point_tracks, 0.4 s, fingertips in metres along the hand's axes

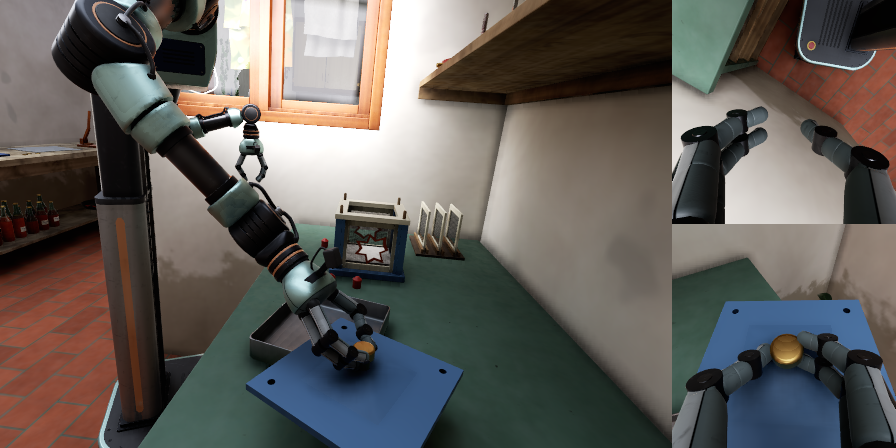R 36 175 487, 66 71 -23, -52 21 -83, 20, tips 0 -18 144, 12 20 146, -12 18 145. L -321 -177 1336, -6 95 31, -90 9 -43, 32, tips 0 25 145, 12 -24 147, -12 -24 147. Base. Camera 437, 7 -96 -28
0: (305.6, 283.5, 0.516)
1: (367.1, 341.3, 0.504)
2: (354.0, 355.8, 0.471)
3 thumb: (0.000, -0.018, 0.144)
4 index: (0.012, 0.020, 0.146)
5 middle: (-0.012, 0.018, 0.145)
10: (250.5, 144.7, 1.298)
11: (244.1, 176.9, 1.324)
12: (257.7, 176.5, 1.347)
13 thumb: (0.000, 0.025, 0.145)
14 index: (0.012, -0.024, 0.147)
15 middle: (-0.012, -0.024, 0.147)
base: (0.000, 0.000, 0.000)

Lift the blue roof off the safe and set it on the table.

0: (305.2, 282.7, 0.516)
1: (364.4, 343.0, 0.498)
2: (356.1, 352.0, 0.477)
3 thumb: (0.000, 0.016, 0.125)
4 index: (0.012, -0.009, 0.133)
5 middle: (-0.012, -0.008, 0.133)
10: (250.4, 144.7, 1.299)
11: (244.0, 176.9, 1.325)
12: (257.7, 176.5, 1.348)
14 index: (0.012, -0.023, 0.147)
base: (0.003, 0.000, 0.210)
